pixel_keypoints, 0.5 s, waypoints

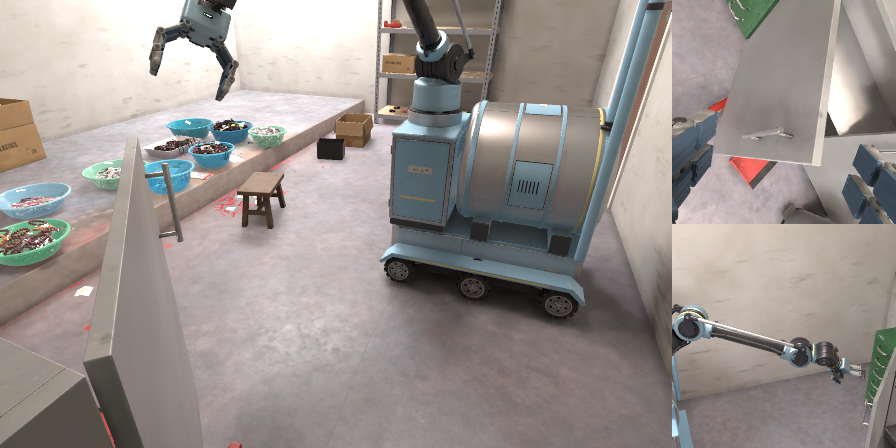R -275 -269 772, -14 96 -23, -84 -24 -49, 111. Camera 986, -1 -89 -46

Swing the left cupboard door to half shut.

R377202519397302521329260522
